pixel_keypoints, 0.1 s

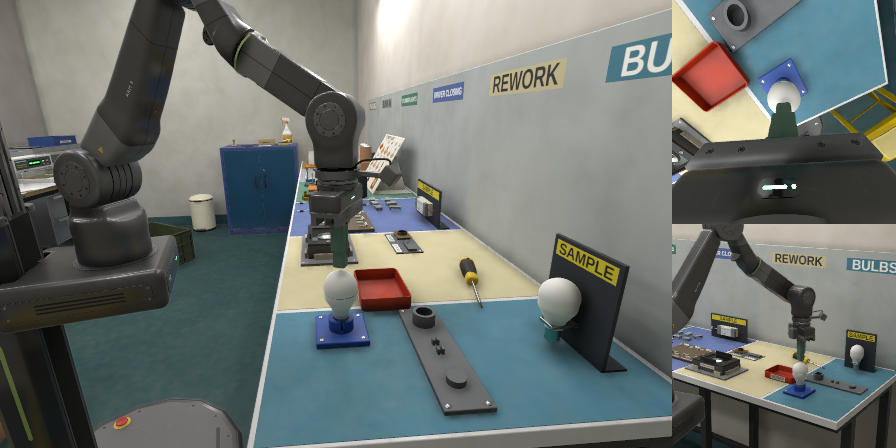R 7 59 588, 3 96 28, -37 28 -89, 0. Camera 1169, -2 -96 -29

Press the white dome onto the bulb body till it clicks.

R502451501505553502501560503
